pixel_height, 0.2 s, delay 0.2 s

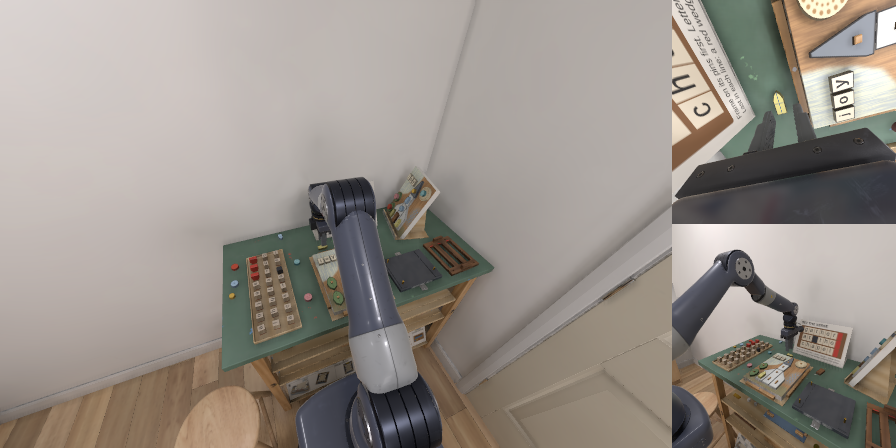R -55 644 648, 0 100 0, 33 -1 -94, 28. Base. Camera 702, 0 65 76, 100 0 0

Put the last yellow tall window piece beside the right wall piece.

R321241035500501500500 B500500500
